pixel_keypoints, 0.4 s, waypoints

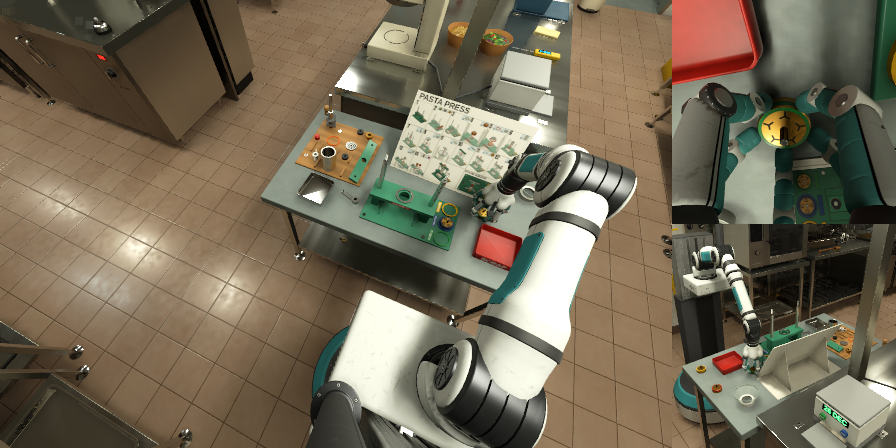R 559 -47 1010, 0 47 88, 0 -88 47, 45, tips 0 -30 147, 29 -10 148, 18 25 148, -18 25 147, -29 -9 147. Base. Camera 890, 0 -47 -88

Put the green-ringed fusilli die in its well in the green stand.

R664452496648487500644471492t500511496i484505493m491486493r509489495l515504494 B500500500
